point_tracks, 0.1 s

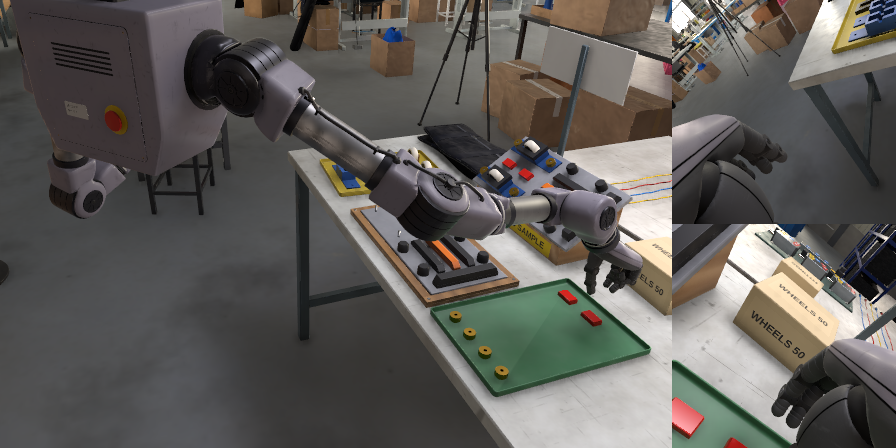R 539 126 1153, -3 86 51, 94 -16 31, 31, tips 15 24 124, 23 70 125, 5 70 125, -11 40 66, -27 38 59. L -420 -201 1597, -2 86 51, -46 44 -77, 96, tips 15 12 123, 26 -105 124, 5 -106 125, -16 -106 122, -40 -102 103. Base. Camera 773, 2 -86 -50
0: (616.6, 234.8, 1.092)
1: (590.2, 287.5, 1.145)
2: (610.1, 282.7, 1.161)
3: (0.015, 0.024, 0.124)
4: (0.023, 0.070, 0.125)
5: (0.005, 0.070, 0.125)
6: (-0.011, 0.040, 0.066)
7: (-0.027, 0.038, 0.059)
10: (180.8, 110.6, 1.536)
11: (171.7, 158.9, 1.552)
12: (199.2, 144.7, 1.641)
13: (0.015, 0.012, 0.123)
14: (0.026, -0.105, 0.124)
15: (0.005, -0.106, 0.125)
16: (-0.016, -0.106, 0.122)
17: (-0.040, -0.102, 0.103)
base: (0.000, 0.000, 0.000)

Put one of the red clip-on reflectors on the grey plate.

0: (617.2, 234.7, 1.091)
1: (590.8, 287.4, 1.144)
2: (610.7, 282.6, 1.160)
3: (0.015, 0.024, 0.125)
5: (0.005, 0.070, 0.124)
6: (-0.012, 0.041, 0.066)
10: (181.2, 110.6, 1.536)
11: (172.0, 158.9, 1.552)
12: (199.5, 144.8, 1.641)
base: (0.000, 0.000, 0.011)
